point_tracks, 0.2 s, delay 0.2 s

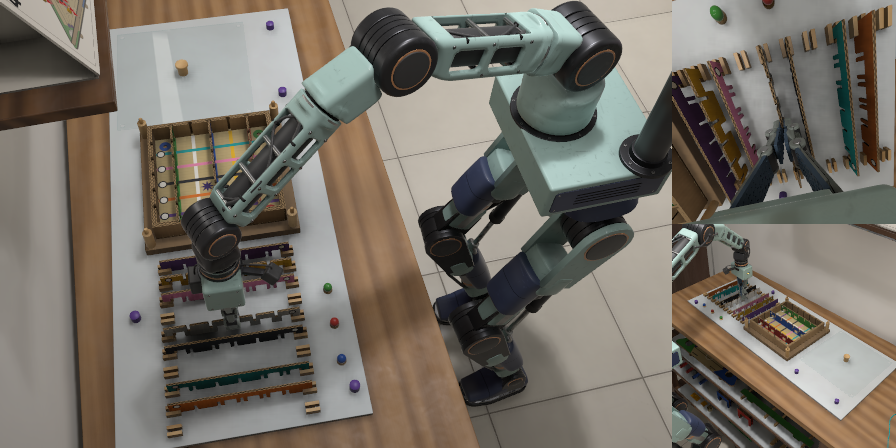R -179 162 1313, -1 55 83, 18 82 -54, 3. Base. Camera 1231, 0 -55 -83
0: (223.1, 283.0, 1.213)
1: (230.2, 311.1, 1.320)
2: (231.6, 322.9, 1.307)
base: (0.000, 0.000, 0.000)

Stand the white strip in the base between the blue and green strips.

0: (220.3, 270.9, 1.182)
1: (227.8, 301.4, 1.288)
2: (229.0, 311.9, 1.277)
